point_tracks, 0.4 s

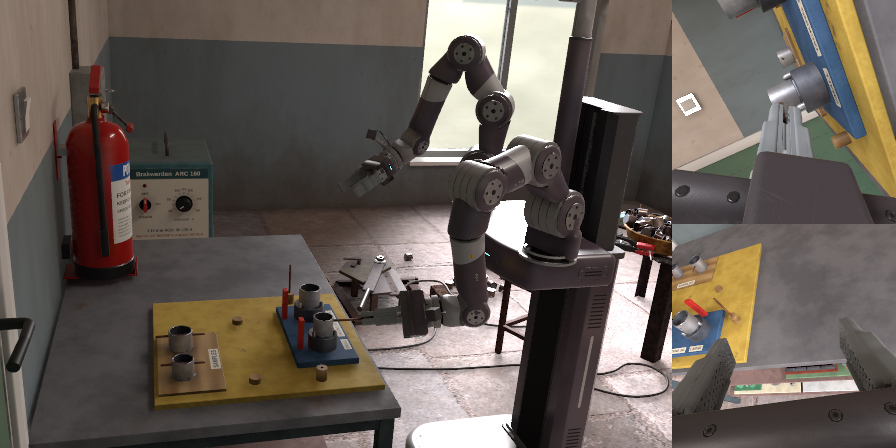R 41 -95 1901, -78 58 -22, -37 -16 91, 94. L 66 199 1506, -99 10 2, 9 96 -26, 4. Base. Camera 760, 5 -94 -33
0: (384.9, 162.0, 1.927)
1: (359.1, 190.0, 1.849)
2: (342.3, 185.2, 1.953)
10: (422.8, 311.8, 1.504)
11: (366.8, 323.0, 1.503)
12: (365.6, 311.9, 1.509)
base: (0.000, 0.000, 0.000)

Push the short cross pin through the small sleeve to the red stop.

0: (385.0, 162.0, 1.928)
1: (359.1, 190.0, 1.849)
2: (342.3, 185.1, 1.954)
10: (418.4, 311.9, 1.502)
11: (362.2, 322.3, 1.501)
12: (361.2, 312.8, 1.506)
